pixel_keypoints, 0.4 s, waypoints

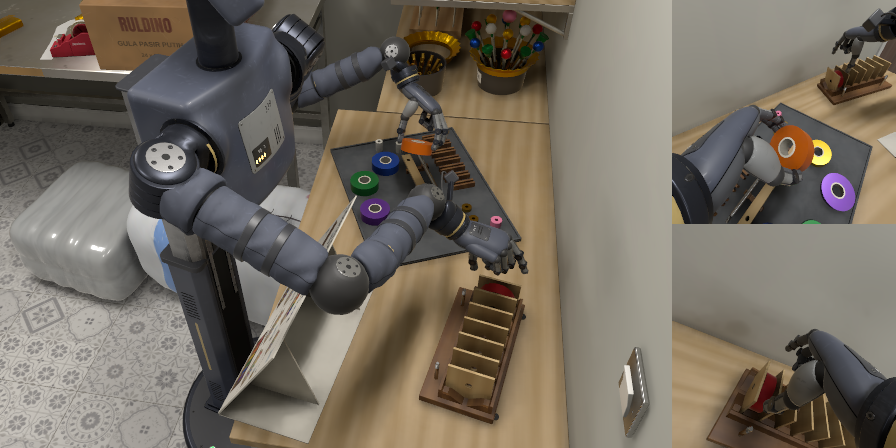R 332 88 1345, 32 70 64, 88 3 -48, 60, tips 15 -5 124, 15 98 125, 6 44 73, -10 41 64, -22 40 58. L 200 -201 1601, -17 95 27, -92 -25 30, 70, tips 15 -4 125, 24 -89 125, 6 -89 125, -10 -42 56, -22 -42 51. Base. Camera 1170, -4 -72 -69

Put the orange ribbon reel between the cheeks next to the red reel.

R642418472639467486681461482t500500500i500500500m500500501r500500502l500500501 L631298445609373412642379434t501484500i499509500m500507500r500500500l500500500
